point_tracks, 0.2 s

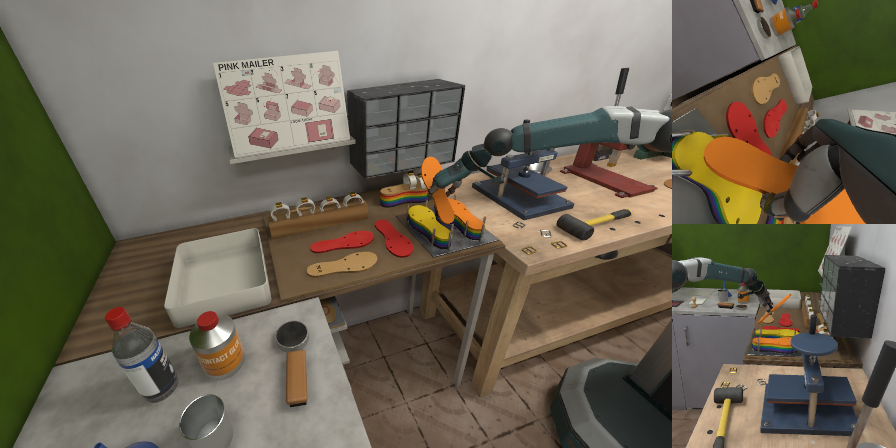R 337 -94 1039, -2 49 87, -98 14 -11, 27, tips 14 18 124, 15 74 125, 6 45 62. Base. Camera 1581, -6 -84 -54
0: (450.6, 170.7, 0.935)
1: (444.9, 193.1, 1.042)
2: (431.3, 195.1, 1.037)
3: (0.014, 0.018, 0.124)
4: (0.015, 0.074, 0.125)
5: (0.006, 0.045, 0.062)
base: (0.000, 0.000, 0.000)

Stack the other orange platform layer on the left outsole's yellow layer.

0: (448.6, 175.1, 0.942)
1: (441.6, 198.0, 1.046)
2: (432.3, 199.2, 1.043)
3: (0.015, 0.027, 0.123)
4: (0.016, 0.064, 0.123)
5: (0.006, 0.045, 0.063)
